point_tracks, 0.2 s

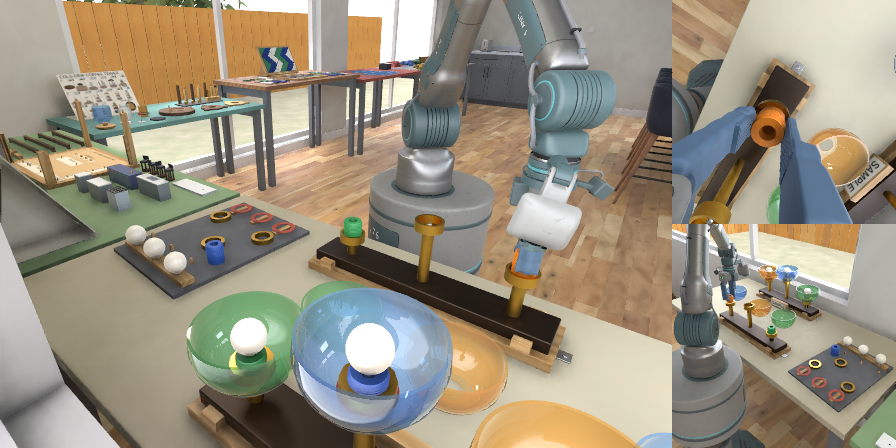R 300 63 624, -1 90 44, -37 41 -83, 36. Base. Camera 484, 1 -90 -44
0: (544.7, 191.9, 0.571)
1: (525.9, 254.9, 0.647)
2: (527.0, 272.5, 0.600)
base: (0.000, 0.000, 0.000)

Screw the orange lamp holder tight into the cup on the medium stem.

0: (538.7, 190.7, 0.576)
1: (527.5, 256.8, 0.643)
2: (513.5, 267.0, 0.614)
